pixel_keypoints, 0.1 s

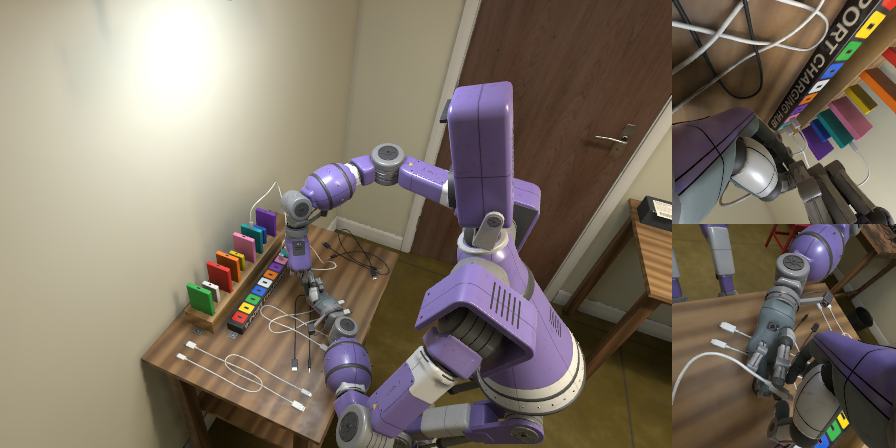R -103 136 1235, -14 49 86, 15 87 -47, 13, tips 17 28 106, 17 67 108, 7 44 70, -10 41 62. L -85 139 1233, -30 -94 17, 32 -26 -91, 2, tips 16 -37 124, 24 -55 125, 8 -53 125, -10 -42 56. Base. Camera 1049, 8 -74 -66

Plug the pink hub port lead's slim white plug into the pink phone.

R467541500464557502465576498t500500500i500500500m500500504r500499503 L482628500471568503470570497t502477490i497510496m497511494r500499500 B500500500
